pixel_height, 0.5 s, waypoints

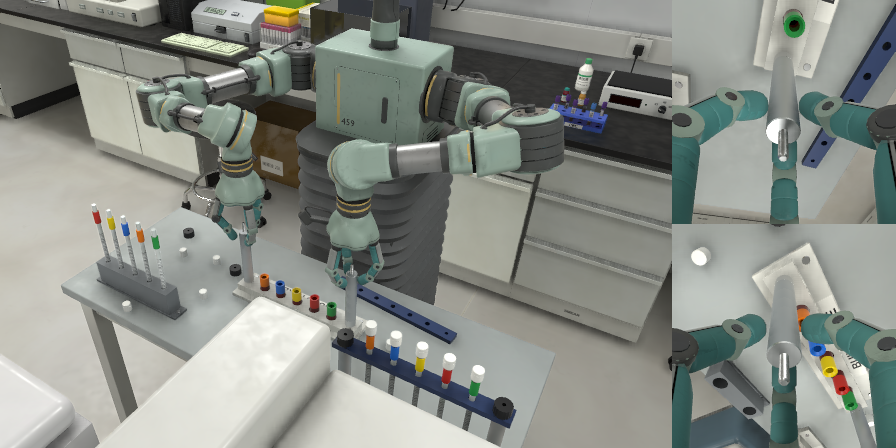R -183 678 941, 0 100 0, 100 0 -1, 28, tips 0 -22 146, 19 11 147, -19 11 147. L 36 678 810, 0 100 0, -22 0 98, 25, tips 0 20 146, 18 -10 146, -18 -10 146. Base. Camera 831, 1 57 82, 100 -1 0

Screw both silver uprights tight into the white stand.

R243232154500358500501t500500500i500500500m501500500 L350275153500357500502t500501500i500499500m499499501 B500500500
